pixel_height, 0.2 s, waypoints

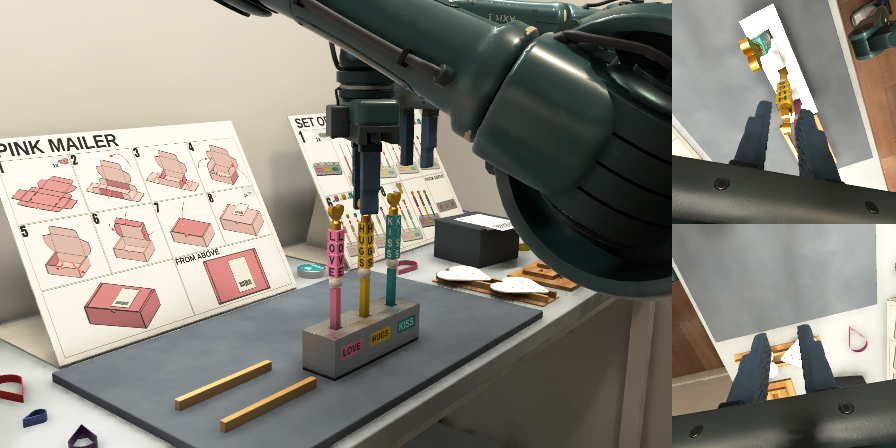R 119 143 1070, 0 100 0, -75 0 66, 25. L 36 166 854, 1 100 -1, 22 -1 -98, 23. Base. Camera 370, 0 22 98, 100 -1 0

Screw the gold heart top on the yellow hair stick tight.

R416157227500500500500 L365200205500478500477 B499500500
